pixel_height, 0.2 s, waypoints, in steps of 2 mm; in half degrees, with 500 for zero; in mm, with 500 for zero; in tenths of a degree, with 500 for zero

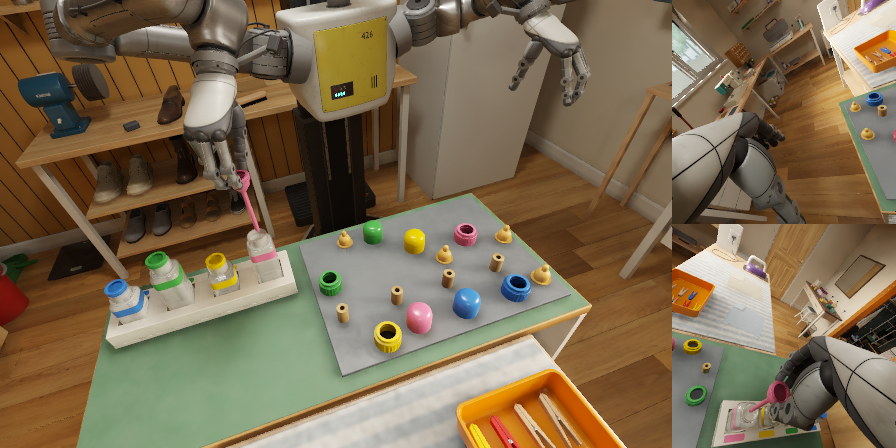R -189 291 466, 0 100 1, -18 1 -98, 28, tips 15 28 134, 26 72 135, 7 72 135, -11 46 61. L 413 317 738, 0 100 0, -67 0 74, 104, tips 9 10 133, 25 -112 135, 7 -113 135, -11 -113 131. Base. Camera 1413, -6 66 74, 100 9 0

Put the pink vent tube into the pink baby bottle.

R243196537500500500485t501513497i499493498m500494498r500500500 L539091548500501500500 B500501500
